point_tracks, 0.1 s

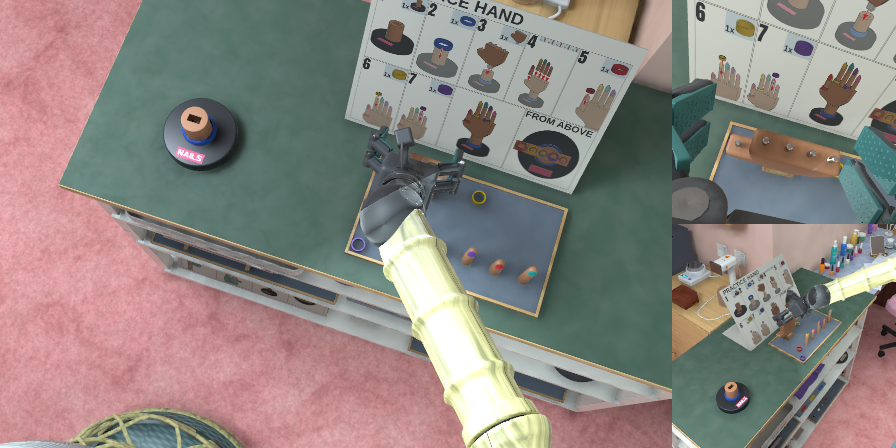R 128 -112 1256, 23 -44 87, 95 31 -10, 108. Camera 1343, 0 -27 -96
0: (405.0, 182.2, 1.152)
1: (378.2, 139.1, 1.262)
2: (456.5, 163.9, 1.250)

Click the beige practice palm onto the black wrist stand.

0: (418.8, 182.9, 1.159)
1: (391.2, 139.6, 1.269)
2: (469.3, 164.0, 1.256)
